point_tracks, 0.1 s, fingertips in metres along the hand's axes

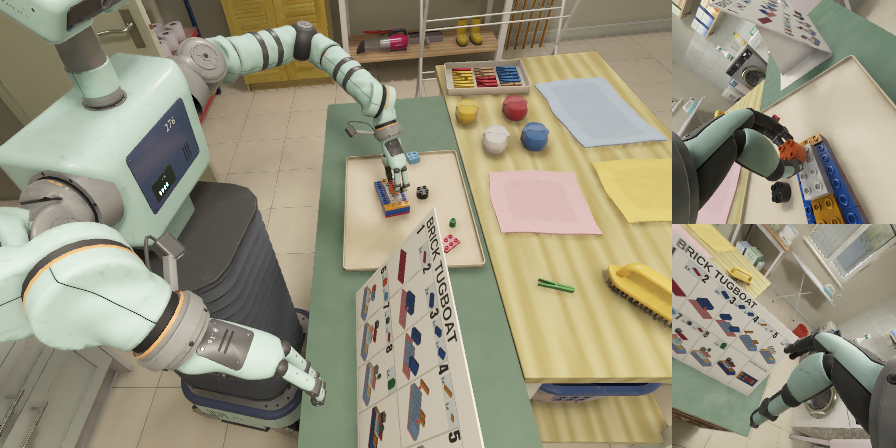R -67 160 402, 11 66 74, 97 9 -22, 81, tips 13 -10 103, 18 89 104, 3 90 105. L 145 -99 965, 11 67 74, -41 -64 65, 25, tips 13 -20 104, 20 -58 105, 5 -58 105. Base. Camera 748, -11 -67 -74
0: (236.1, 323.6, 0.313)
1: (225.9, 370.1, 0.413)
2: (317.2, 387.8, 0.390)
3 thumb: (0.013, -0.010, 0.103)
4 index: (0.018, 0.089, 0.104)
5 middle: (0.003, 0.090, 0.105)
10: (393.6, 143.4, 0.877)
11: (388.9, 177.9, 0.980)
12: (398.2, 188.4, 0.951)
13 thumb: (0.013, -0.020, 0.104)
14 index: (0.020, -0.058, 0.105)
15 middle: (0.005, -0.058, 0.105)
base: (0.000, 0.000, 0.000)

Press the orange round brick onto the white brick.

0: (235.9, 323.8, 0.313)
1: (225.6, 370.2, 0.412)
2: (316.9, 388.0, 0.390)
10: (393.3, 144.7, 0.880)
11: (390.3, 180.6, 0.978)
12: (396.5, 187.7, 0.958)
13 thumb: (0.014, -0.036, 0.100)
14 index: (0.019, -0.050, 0.103)
15 middle: (0.005, -0.050, 0.103)
